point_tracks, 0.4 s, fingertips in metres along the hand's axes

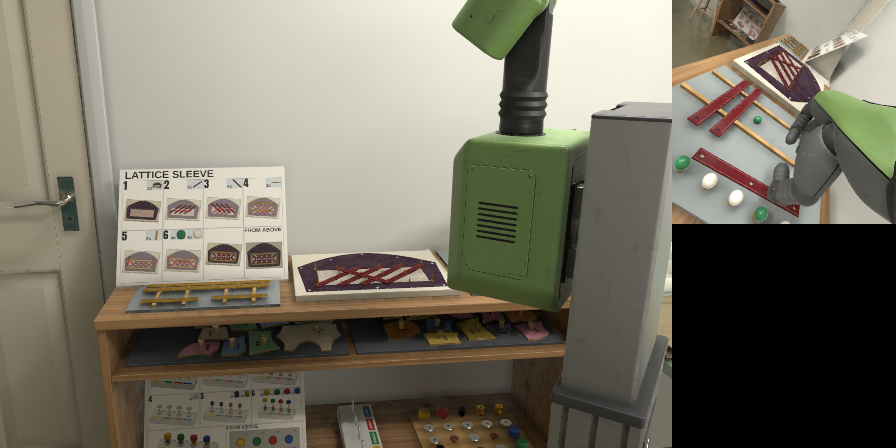R 501 29 1589, -15 96 24, -97 -10 -22, 15, tips 17 26 107, 17 68 108, 6 43 74, -10 40 66. Base. Camera 548, 0 -96 -27
0: (533.8, 190.0, 1.560)
1: (529.4, 234.5, 1.593)
2: (517.5, 233.2, 1.585)
3 thumb: (0.017, 0.026, 0.107)
4 index: (0.017, 0.068, 0.108)
5 middle: (0.006, 0.043, 0.074)
6 ring: (-0.010, 0.040, 0.066)
base: (0.000, 0.000, 0.000)

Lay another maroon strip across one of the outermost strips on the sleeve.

0: (537.1, 190.0, 1.558)
1: (532.9, 234.6, 1.591)
2: (521.1, 233.4, 1.583)
5 middle: (0.006, 0.043, 0.073)
